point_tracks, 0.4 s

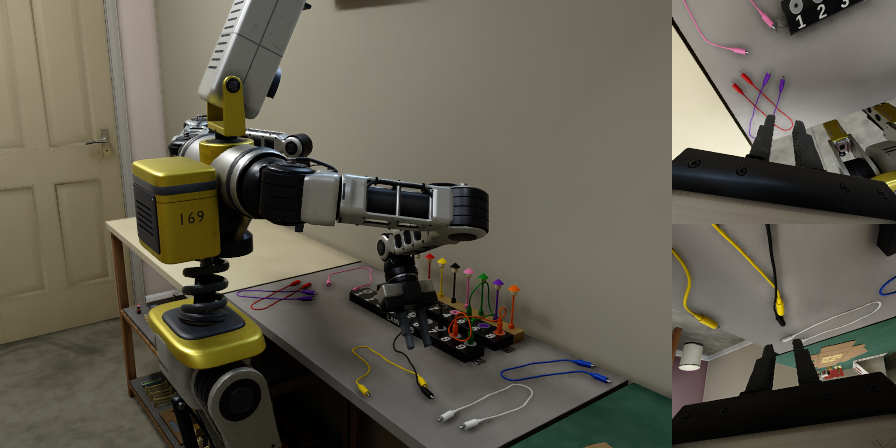R 165 236 1217, 19 90 -40, 96 -9 26, 25. L -96 5 1590, 1 96 26, -2 26 -96, 25. Base. Camera 643, -1 -96 -27
0: (403.2, 284.6, 1.265)
1: (407.1, 342.2, 1.211)
2: (427.7, 339.1, 1.223)
10: (297.4, 179.7, 1.558)
11: (297.7, 227.0, 1.568)
12: (299.0, 222.5, 1.611)
base: (0.000, 0.000, 0.000)

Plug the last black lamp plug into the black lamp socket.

0: (393.3, 310.1, 1.282)
1: (405.7, 363.1, 1.207)
2: (425.1, 358.7, 1.224)
10: (297.4, 179.8, 1.558)
11: (297.7, 227.2, 1.568)
12: (299.0, 222.7, 1.611)
